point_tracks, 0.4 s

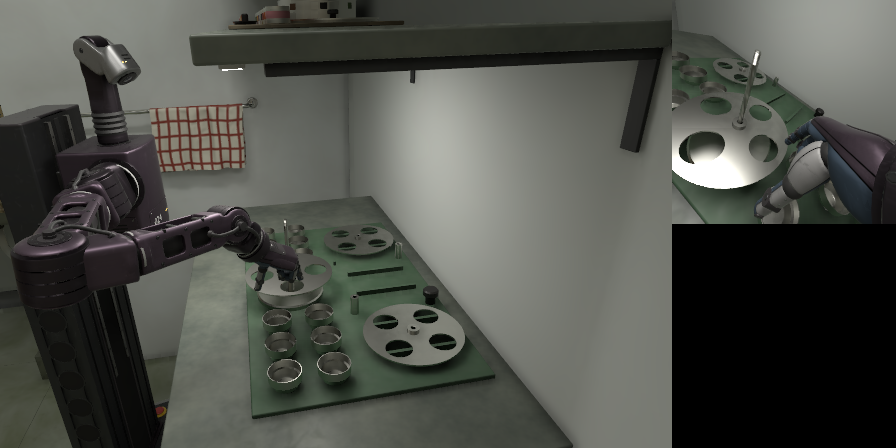R -114 115 938, -7 79 61, 92 -19 35, 53, tips 12 -6 105, 12 83 105, 6 37 59, -9 34 52, -18 34 47. Base. Camera 1424, -3 -92 -39
0: (278.5, 233.6, 0.866)
1: (261.3, 284.0, 0.926)
2: (296.0, 275.7, 0.951)
3: (0.012, -0.006, 0.105)
4: (0.012, 0.083, 0.105)
5: (0.006, 0.037, 0.059)
6: (-0.009, 0.034, 0.052)
7: (-0.018, 0.034, 0.047)
base: (0.000, 0.000, 0.000)

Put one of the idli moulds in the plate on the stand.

0: (275.0, 258.7, 0.858)
1: (258.6, 315.9, 0.896)
2: (290.4, 302.3, 0.938)
4: (0.012, 0.083, 0.106)
5: (0.006, 0.037, 0.062)
6: (-0.009, 0.034, 0.054)
7: (-0.018, 0.034, 0.048)
